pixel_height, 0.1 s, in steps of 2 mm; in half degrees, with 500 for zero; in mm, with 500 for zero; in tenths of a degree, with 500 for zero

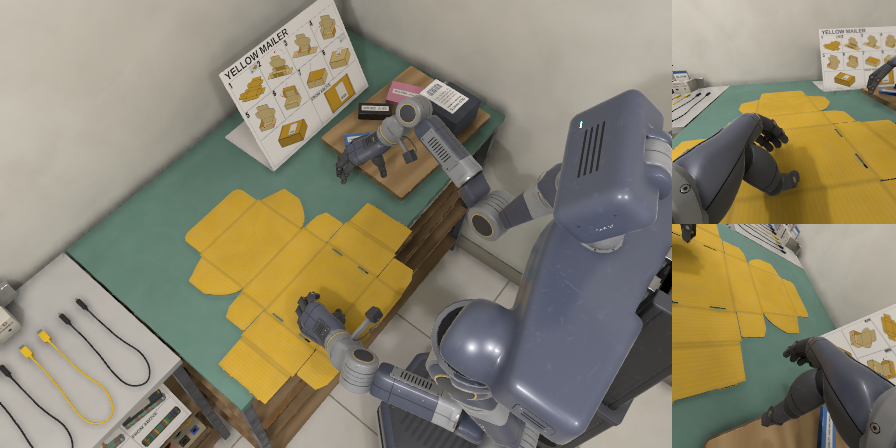R 69 1189 889, 0 100 0, -99 0 -15, 90, tips 15 -6 125, 21 99 125, 4 99 125, -12 100 122, -28 100 105. L -22 1214 538, 12 77 62, 86 24 -45, 46, tips 15 -17 124, 21 -77 125, 4 -77 125, -12 -78 122, -28 -80 110. Base. Camera 2039, 0 85 53, 100 0 0

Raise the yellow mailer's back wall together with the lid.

R362175425500500500499t500500499i500499500m500500500r500500500l500500500 L329305412500500500501t500500500i500500500m500501500r500500500l500499500
